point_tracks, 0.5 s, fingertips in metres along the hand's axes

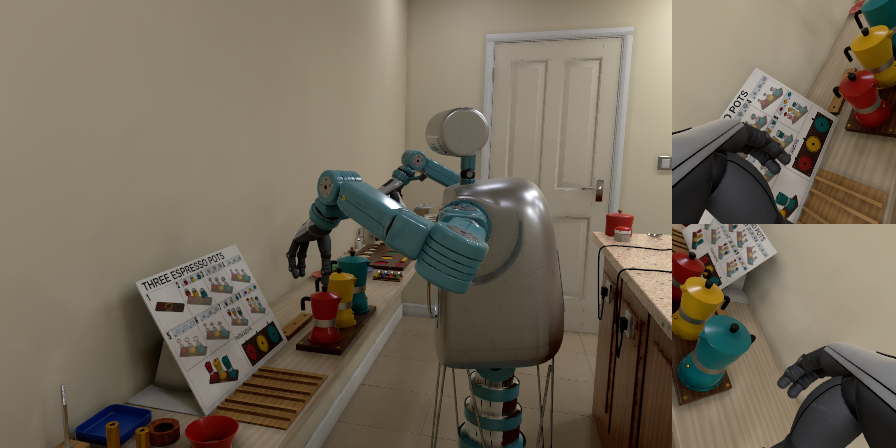R 161 -16 1817, 0 99 16, -98 3 -21, 70, tips 15 5 125, 24 89 125, 6 90 126. L -52 109 1162, -1 99 15, 67 12 -73, 70, tips 15 -4 124, 24 -90 126, 6 -89 125. Base. Camera 551, 0 -99 -16
0: (383.8, 182.3, 1.798)
1: (396.2, 217.9, 1.826)
2: (370.3, 218.7, 1.807)
3 thumb: (0.015, 0.005, 0.125)
4 index: (0.024, 0.089, 0.125)
5 middle: (0.006, 0.090, 0.126)
10: (310.5, 218.3, 1.144)
11: (324.5, 278.2, 1.129)
12: (297.4, 270.2, 1.195)
13 thumb: (0.015, -0.004, 0.124)
14 index: (0.024, -0.090, 0.126)
15 middle: (0.006, -0.089, 0.125)
base: (0.000, 0.000, 0.000)

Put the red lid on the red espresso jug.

done
